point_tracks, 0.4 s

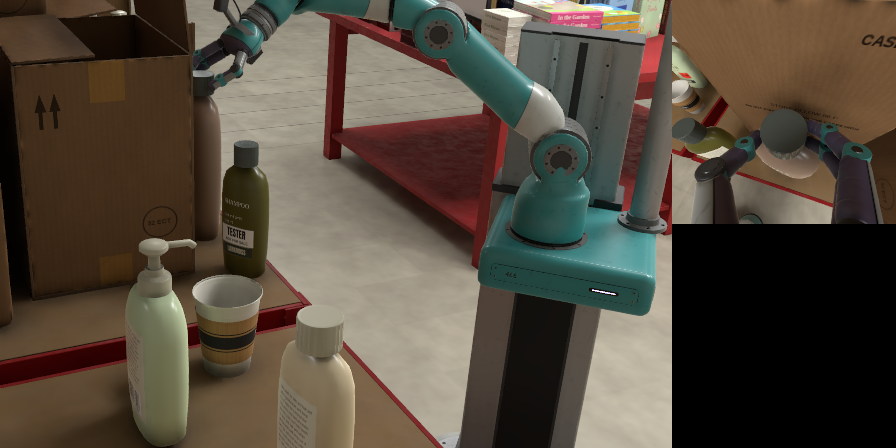R -216 -234 1492, -61 73 -29, -70 -32 64, 40, tips 0 -27 122, 10 27 123, -10 27 123. Camera 674, 5 -91 -41
0: (250.0, 30.2, 1.527)
1: (214.1, 83.7, 1.473)
2: (192.1, 75.6, 1.511)
3: (0.000, -0.027, 0.122)
4: (0.010, 0.027, 0.123)
5: (-0.010, 0.027, 0.123)

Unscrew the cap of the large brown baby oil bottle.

0: (260.5, 35.6, 1.498)
1: (208.9, 86.6, 1.460)
2: (197.2, 74.8, 1.522)
3: (0.000, -0.036, 0.122)
4: (0.010, 0.034, 0.123)
5: (-0.010, 0.033, 0.123)
